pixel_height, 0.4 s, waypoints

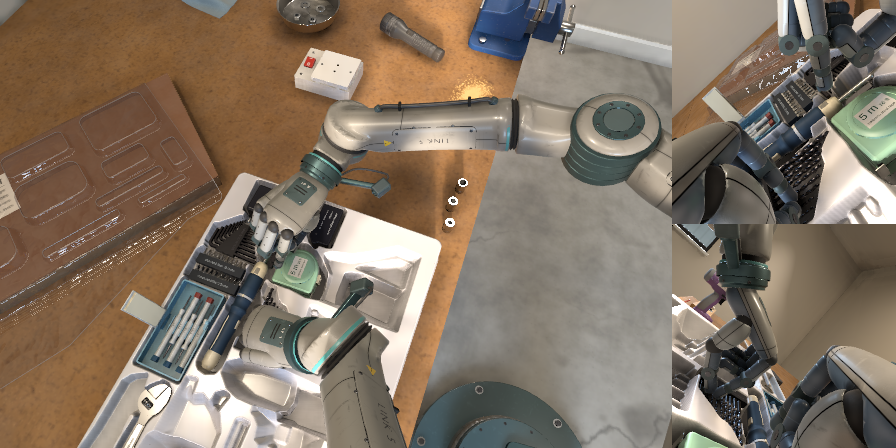R -98 619 243, -36 81 -47, -47 -59 -66, 0, tips 22 45 80, 18 50 119, 6 37 87, -8 32 78, -19 32 71. L -97 665 140, -3 100 1, 93 4 -37, 0, tips 15 -40 119, 18 -52 119, 6 -36 86, -9 -32 78, -18 -32 70. Camera 738, -2 90 44, 100 2 0

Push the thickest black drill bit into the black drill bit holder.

R276260118500500500500t500500499i501499500m500500500r500500500l501500500 L276336069499500500503t499511503i500495502m500500501r500500499l500499501
